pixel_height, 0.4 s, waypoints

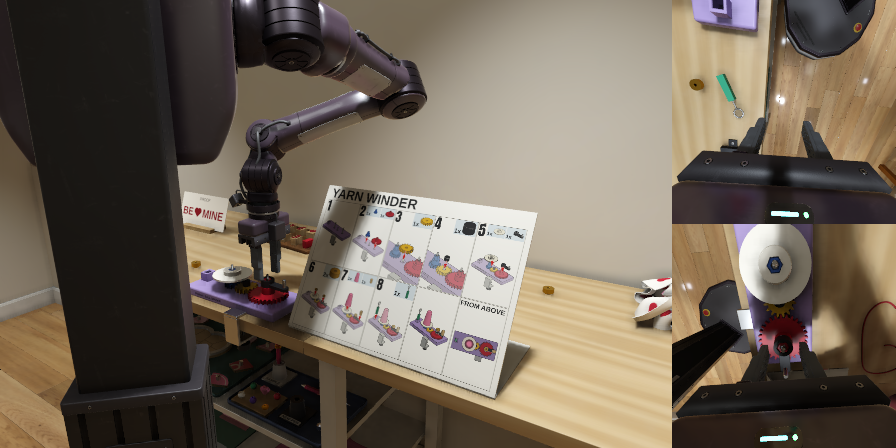R -155 397 1004, 0 100 0, 57 0 82, 43. L -511 351 1102, 0 100 0, -54 0 -84, 52. Base. Camera 482, 0 28 96, 100 2 0

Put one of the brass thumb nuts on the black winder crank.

R310225149518500484500 L117238130
